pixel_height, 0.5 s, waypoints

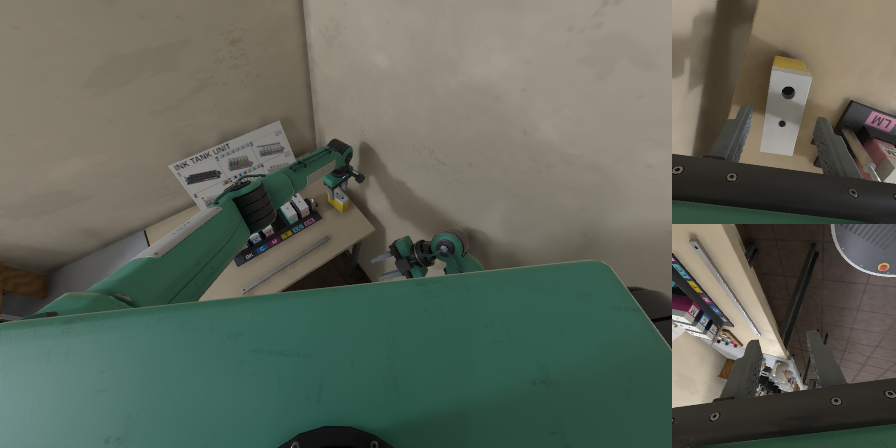R 130 643 211, -67 74 -3, 48 41 -77, 44. L 8 732 559, -1 100 0, -71 -1 -70, 60. Base. Head -6 61. Camera 828, 0 87 49, 100 0 0

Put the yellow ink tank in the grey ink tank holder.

R379267185500500500500 L338194069501500501500 B500500499 E500500
